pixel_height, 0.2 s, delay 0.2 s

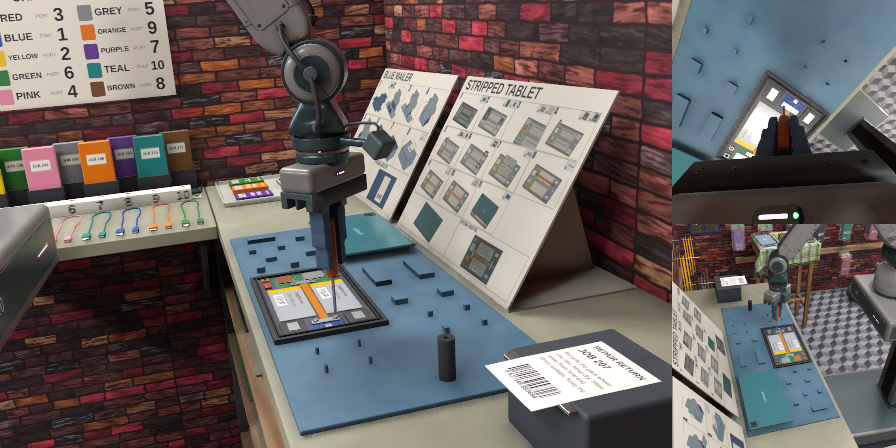R -26 264 774, 0 100 0, -59 1 -81, 15. Base. Camera 359, -2 28 96, 100 8 0

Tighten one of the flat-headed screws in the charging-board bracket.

R330255095500389500485 B500500500
